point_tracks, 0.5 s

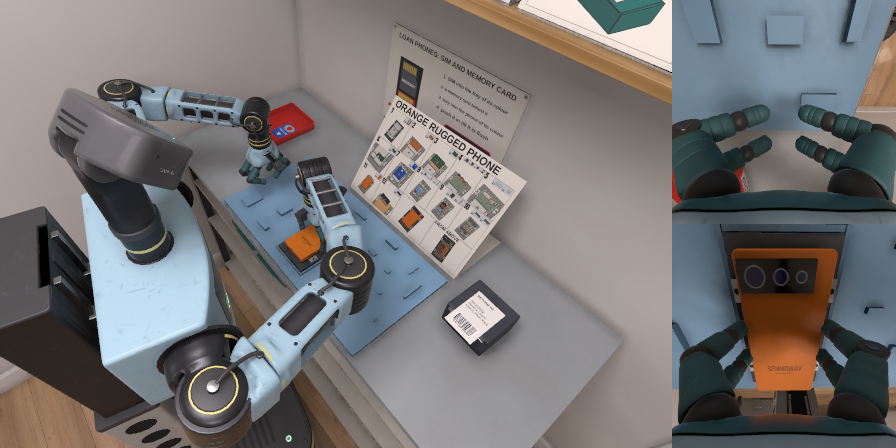R -48 27 1075, 0 64 77, 63 60 -50, 71, tips 19 -43 130, 19 44 130, -19 44 130, -19 -43 130. L -199 -130 1165, 0 62 78, -79 48 -39, 24, tips 19 20 109, 19 -20 109, -19 -20 109, -19 20 109. Base. Camera 900, 1 -63 -78
0: (315.3, 202.7, 0.982)
1: (306.8, 223.0, 1.097)
2: (327.4, 243.9, 1.052)
3: (0.019, -0.043, 0.130)
4: (0.019, 0.044, 0.130)
5: (-0.019, 0.044, 0.130)
6: (-0.019, -0.043, 0.130)
10: (260.2, 145.8, 1.071)
11: (259.5, 181.3, 1.156)
12: (272.5, 174.8, 1.173)
13: (0.019, 0.020, 0.109)
14: (0.019, -0.020, 0.109)
15: (-0.019, -0.020, 0.109)
16: (-0.019, 0.020, 0.109)
base: (0.000, 0.000, 0.000)

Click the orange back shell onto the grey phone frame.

0: (315.2, 205.1, 0.989)
1: (308.6, 226.5, 1.101)
2: (325.9, 243.9, 1.063)
3: (0.019, -0.007, 0.122)
4: (0.019, -0.012, 0.111)
5: (-0.019, -0.010, 0.112)
6: (-0.019, 0.009, 0.113)
10: (260.2, 145.8, 1.071)
11: (259.5, 181.3, 1.156)
12: (272.5, 174.7, 1.173)
13: (0.019, 0.021, 0.109)
16: (-0.019, 0.019, 0.109)
